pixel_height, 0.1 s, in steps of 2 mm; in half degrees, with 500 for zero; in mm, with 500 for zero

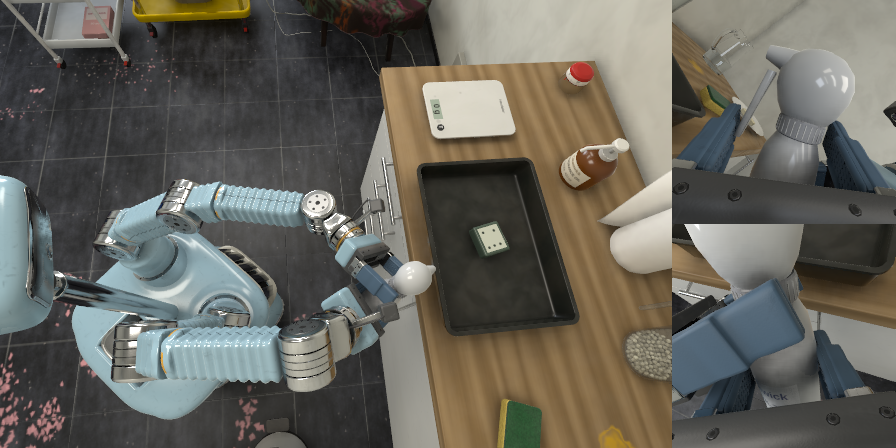R 115 659 80, 56 72 41, 54 6 -84, 56. L 150 617 91, 64 -24 -73, -64 -69 -34, 80. Camera 1672, 5 95 32, 100 -6 0

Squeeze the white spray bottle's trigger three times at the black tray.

R377298507500500500477 L400289528499500499464
